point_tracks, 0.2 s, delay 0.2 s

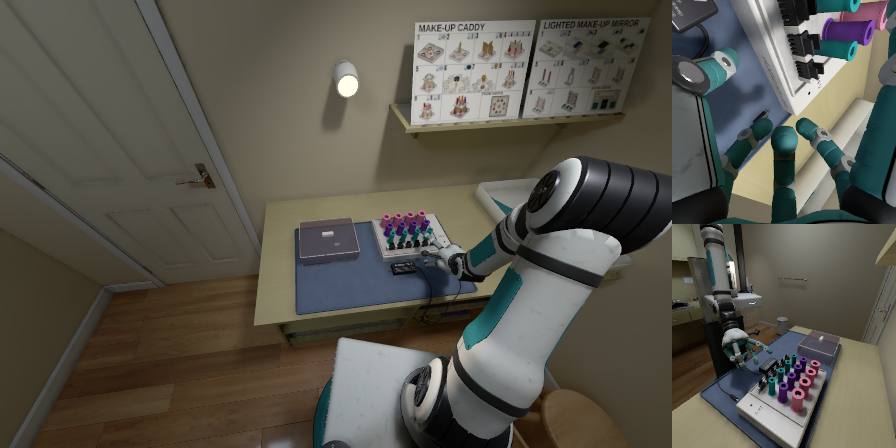R 427 123 889, 18 -2 98, 91 -39 -17, 61, tips 0 -73 147, 108 -35 132, 12 17 146, 12 -17 99, -19 -6 147. Base. Camera 868, 0 -65 -76
0: (453.0, 259.6, 0.771)
1: (432.7, 257.7, 0.896)
2: (452.8, 250.2, 0.882)
3: (0.000, -0.073, 0.147)
4: (0.108, -0.035, 0.132)
5: (0.012, 0.017, 0.146)
6: (0.012, -0.017, 0.099)
7: (-0.019, -0.006, 0.147)
base: (0.000, 0.000, 0.000)

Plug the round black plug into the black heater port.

0: (468.8, 269.1, 0.772)
1: (443.3, 257.1, 0.893)
2: (463.7, 261.4, 0.888)
7: (-0.019, -0.007, 0.147)
